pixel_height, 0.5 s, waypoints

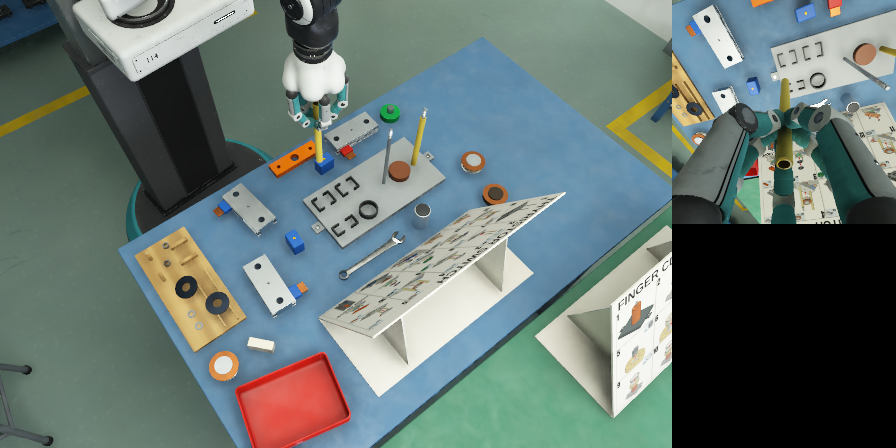R -36 721 619, 0 100 -1, 84 0 -55, 7, tips 0 -11 146, 10 -4 146, 7 10 146, -7 9 146, -10 -4 147. Base. Camera 1025, 0 87 49, 100 0 0

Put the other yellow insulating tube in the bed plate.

R397079339501481500493t500514491i479505485m487483486r514484486l523507484 B500500500
